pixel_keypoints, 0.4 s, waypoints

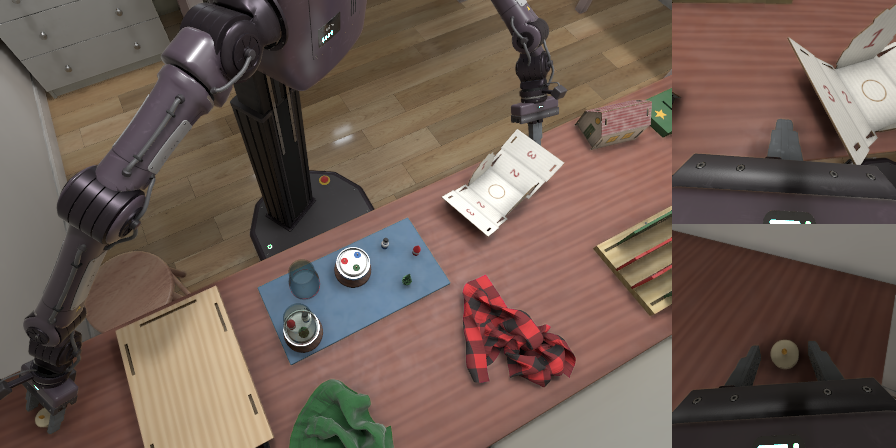R -608 397 866, -40 83 40, -81 -52 27, 62. L 551 -217 1150, 21 91 36, -96 27 -12, 0. Base. Camera 970, -1 -45 -89

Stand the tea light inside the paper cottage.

R218727508218797513203773503 L696315500693383500701380500 B500500500
